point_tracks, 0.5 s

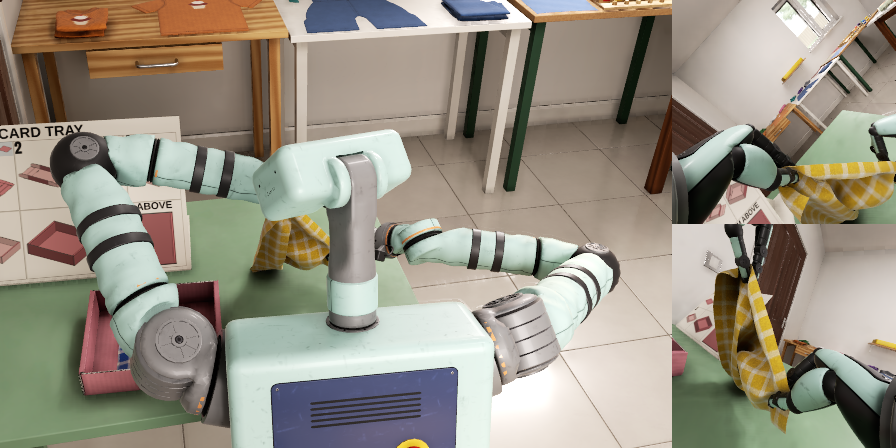R -12 53 1488, -68 58 46, -40 -81 42, 0, tips 13 33 106, 19 40 105, 2 38 105. L -92 -42 1383, -8 55 83, 12 83 -54, 0, tips 12 -33 105, 17 -41 105, 3 -40 106. Base. Camera 972, 3 -82 -57
0: (372.7, 214.2, 1.433)
1: (330.6, 255.3, 1.484)
2: (326.4, 246.6, 1.492)
3: (0.013, 0.033, 0.106)
4: (0.019, 0.040, 0.105)
5: (0.002, 0.038, 0.105)
10: (284.2, 156.9, 1.283)
11: (283.1, 203.9, 1.377)
12: (282.1, 194.7, 1.388)
13: (0.012, -0.033, 0.105)
14: (0.017, -0.041, 0.105)
15: (0.003, -0.040, 0.106)
base: (0.000, 0.000, 0.000)

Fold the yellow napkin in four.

0: (379.9, 185.5, 1.400)
1: (342.9, 231.1, 1.459)
2: (338.5, 222.7, 1.468)
3: (0.014, 0.049, 0.100)
4: (0.017, 0.031, 0.101)
5: (0.004, 0.033, 0.102)
10: (281.8, 135.9, 1.271)
11: (281.4, 186.8, 1.362)
12: (280.8, 177.8, 1.374)
13: (0.014, -0.049, 0.100)
14: (0.016, -0.032, 0.102)
15: (0.004, -0.034, 0.102)
